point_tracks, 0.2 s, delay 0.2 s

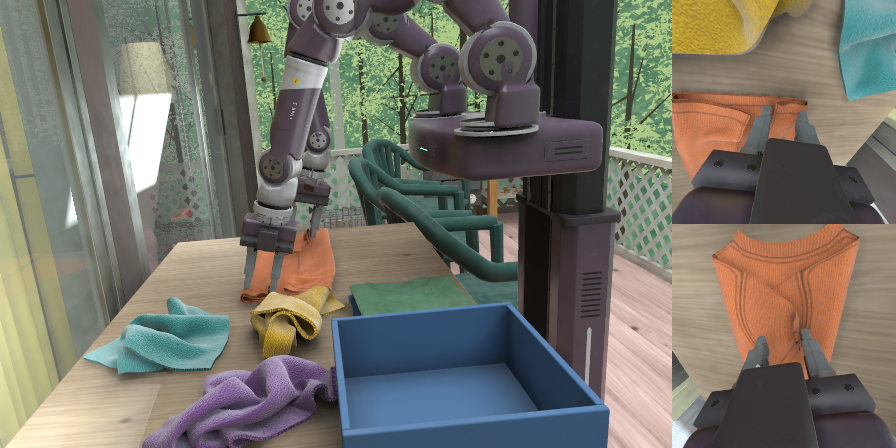R -84 15 1247, -19 95 25, 96 12 26, 48. L -139 108 961, -19 94 28, -98 -17 -10, 36. Base. Camera 373, -8 -96 -26
0: (308.9, 181.1, 1.218)
1: (286.3, 227.7, 1.238)
2: (313.7, 231.1, 1.256)
10: (270.1, 220.1, 0.927)
11: (244.9, 278.7, 0.958)
12: (275.1, 283.4, 0.964)
base: (0.000, 0.000, 0.000)

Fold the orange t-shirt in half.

0: (301.1, 180.6, 1.216)
1: (284.1, 229.3, 1.242)
2: (313.6, 230.3, 1.250)
10: (261.1, 218.9, 0.932)
11: (244.0, 280.6, 0.961)
12: (274.5, 281.9, 0.965)
